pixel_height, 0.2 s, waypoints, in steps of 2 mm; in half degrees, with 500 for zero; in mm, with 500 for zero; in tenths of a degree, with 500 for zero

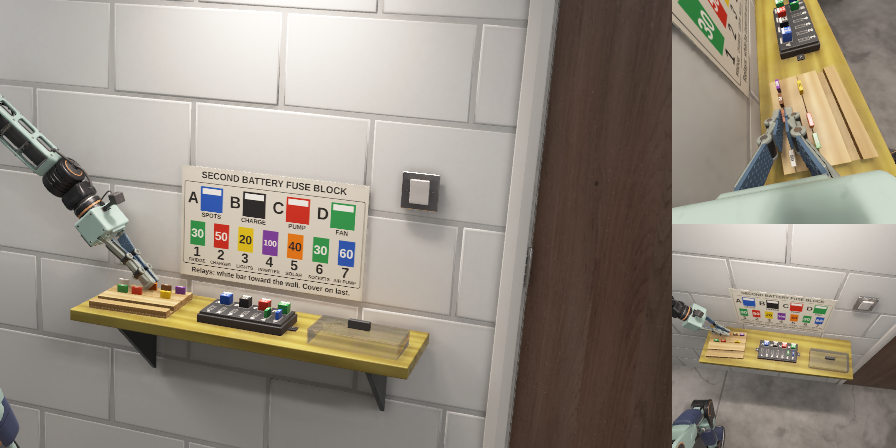R -371 575 1799, 68 71 -17, -24 0 -97, 5. Base. Camera 1355, 1 23 97, 100 -6 0

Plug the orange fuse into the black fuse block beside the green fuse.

R147270398500500500495 B500500500
